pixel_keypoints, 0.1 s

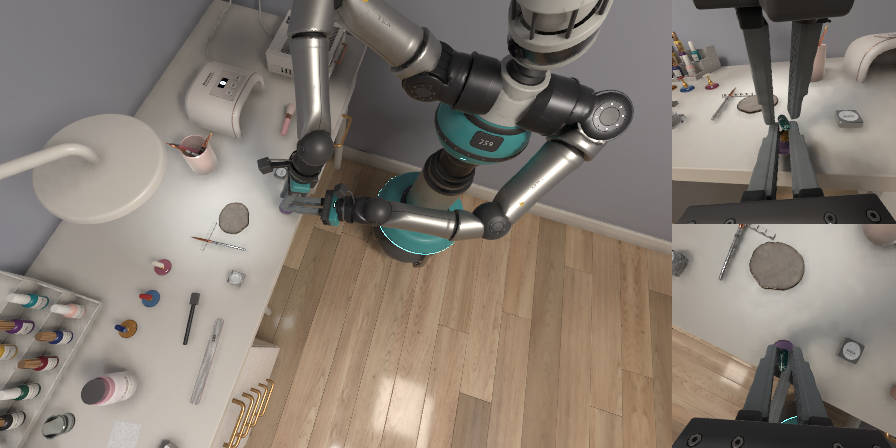R -128 -61 802, -39 37 84, -8 -93 37, 18. L -123 -51 826, -97 -9 24, 18 -91 37, 11. Camera 785, 5 -36 -93

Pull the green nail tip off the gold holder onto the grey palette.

R462427501448470503448454499 L496475501453463499450475503
